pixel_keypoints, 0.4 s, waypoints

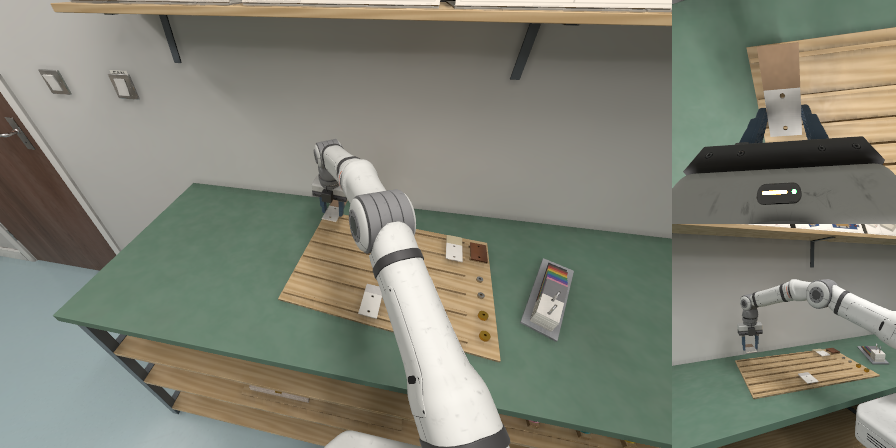R -11 -45 964, 4 66 75, 94 22 -25, 49. Base. Camera 697, 0 -76 -65

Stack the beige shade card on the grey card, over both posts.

R543455415531495424550502421
